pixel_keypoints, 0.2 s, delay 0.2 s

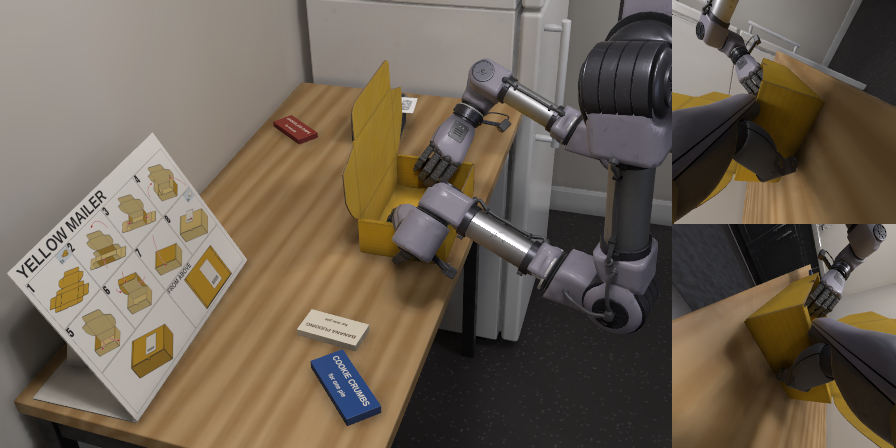R 206 -94 1763, -47 66 59, -26 54 -80, 4, tips 14 46 123, 22 65 123, 5 63 126, -12 64 121, -32 64 109. L 124 50 1570, -36 48 80, -43 68 -59, 34, tips 15 -27 124, 24 -82 126, 5 -70 125, -13 -69 122, -33 -70 109. Base. Camera 1809, -7 -82 -57

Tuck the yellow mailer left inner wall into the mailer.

R630375499599429500596441497t500499500i500501500m500501500r500501500l500501500 L595489498558553494572517500t500511502i500498500m500497500r500496500l499497500 B500500500
